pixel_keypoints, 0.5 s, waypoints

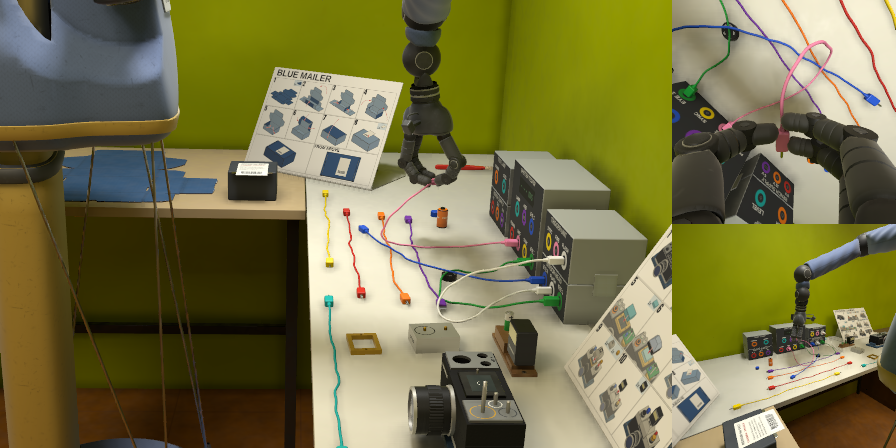R 203 -85 1877, 12 94 33, -76 -12 64, 6, tips 0 -18 159, 15 6 160, -15 15 160. Base. Camera 640, 3 -95 -31

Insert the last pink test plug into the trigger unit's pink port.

R612378428622470423616468424t500516490i500487492m500487493 B500500500
